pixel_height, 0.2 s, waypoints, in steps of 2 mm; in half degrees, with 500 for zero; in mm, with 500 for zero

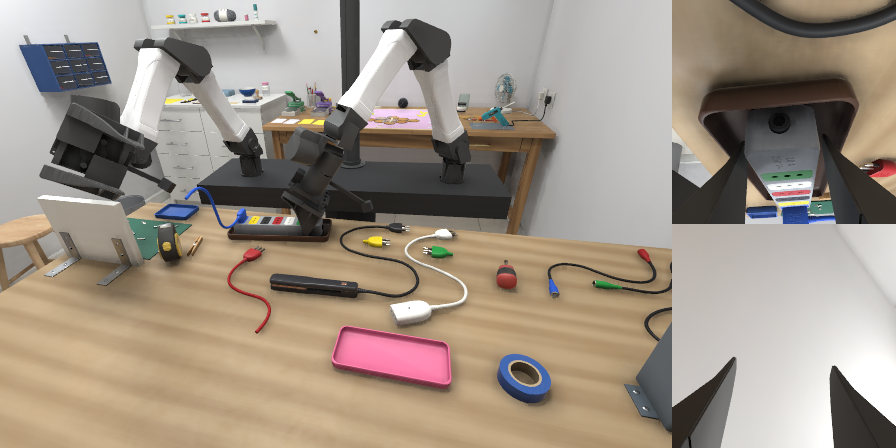R -324 169 483, 61 -16 -78, 41 -77 49, 72. L -79 404 704, -54 84 6, -11 0 -99, 58. Camera 1227, -2 50 87, 100 4 0

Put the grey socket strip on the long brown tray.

R129169529499500501500 L312217421502500495500
